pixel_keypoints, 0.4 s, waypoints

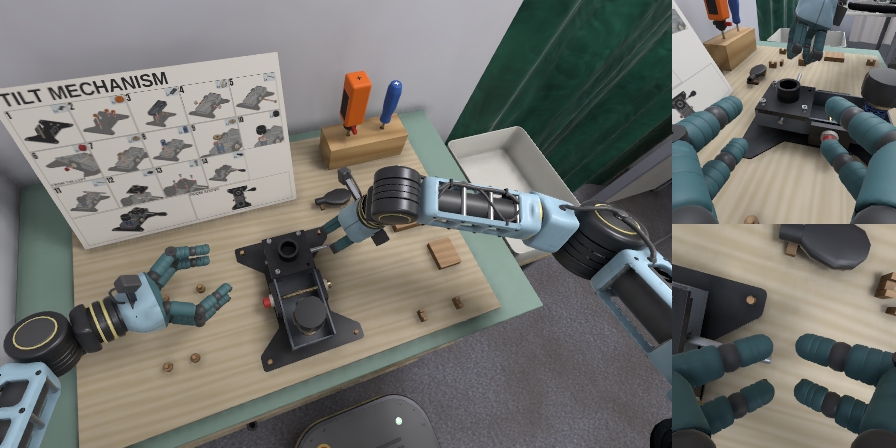R 23 11 707, -28 23 93, 81 -46 35, 13, tips 19 -14 109, 19 15 109, -19 15 109, -19 -15 109. L -201 83 578, 78 -33 53, 55 76 -34, 59, tips 19 38 131, 19 -38 131, -19 -37 132, -19 38 131. Base. Camera 692, 11 -47 -87

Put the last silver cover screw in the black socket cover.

R584449597556485584565477579t500500500i500500500m500500500r500500500 L295626500387607499365544502t500500500i500500500m500500500r500500501 B500500500
